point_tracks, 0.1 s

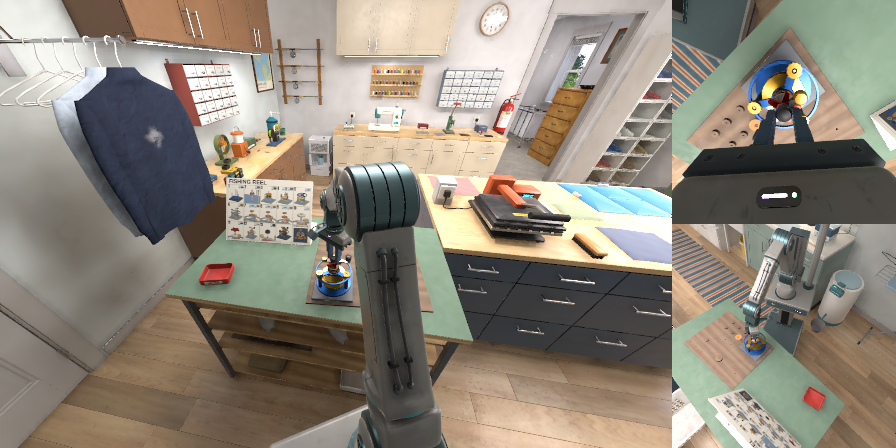R -7 114 780, 0 81 58, -75 -39 54, 24. Base. Camera 1540, 0 -82 -57
0: (333.1, 228.1, 0.710)
1: (337.8, 258.7, 0.768)
2: (328.5, 252.8, 0.792)
base: (0.000, 0.000, 0.000)

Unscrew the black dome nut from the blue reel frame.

0: (333.0, 228.3, 0.708)
1: (335.1, 257.4, 0.772)
2: (330.7, 254.7, 0.783)
